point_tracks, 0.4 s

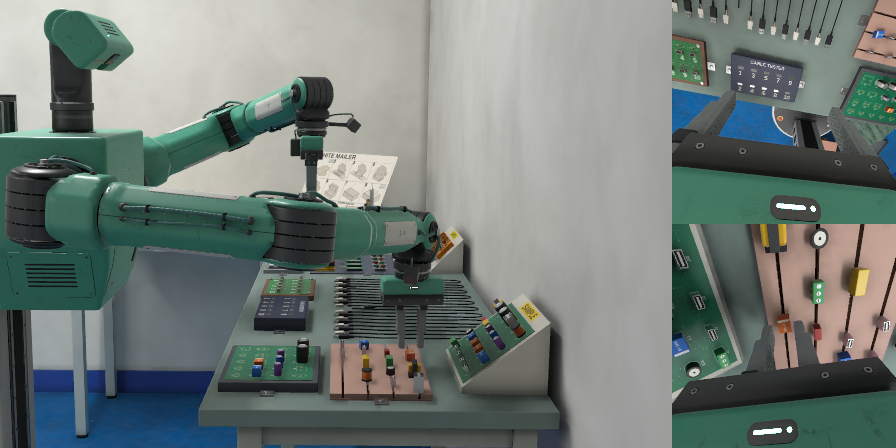R 138 217 1626, -1 99 14, -100 0 -8, 24. L -52 -69 1877, -1 99 15, 2 15 -99, 110. Camera 503, 1 -99 -15
0: (411.0, 276.6, 1.609)
1: (421.4, 339.9, 1.628)
2: (397.9, 340.2, 1.624)
10: (310.8, 134.7, 1.859)
11: (310.4, 194.4, 1.813)
12: (310.6, 187.7, 1.941)

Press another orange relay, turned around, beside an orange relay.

0: (410.3, 280.6, 1.609)
1: (420.9, 343.7, 1.629)
2: (397.4, 344.2, 1.625)
10: (310.7, 134.9, 1.859)
11: (310.3, 194.7, 1.813)
12: (310.5, 187.8, 1.941)
